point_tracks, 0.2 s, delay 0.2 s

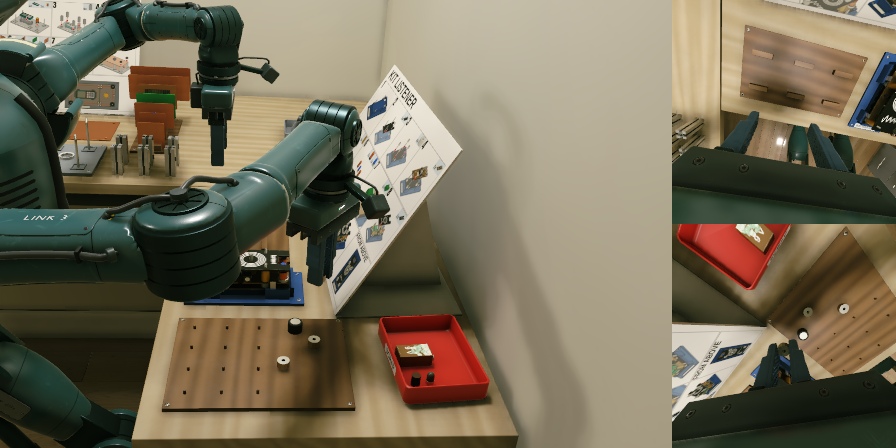R -21 66 959, -7 89 46, -51 36 -78, 15. L -200 -126 1199, -7 88 46, 8 47 -88, 68. Base. Camera 584, 7 -89 -46
0: (325.2, 191.5, 0.904)
1: (325.9, 265.8, 0.972)
2: (312.5, 276.4, 0.945)
10: (217.8, 80.3, 1.144)
11: (216.4, 158.9, 1.160)
12: (219.9, 139.8, 1.238)
base: (0.000, 0.000, 0.000)

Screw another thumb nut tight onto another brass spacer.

0: (289.7, 163.9, 0.954)
1: (283.3, 236.2, 1.021)
2: (289.0, 246.1, 0.996)
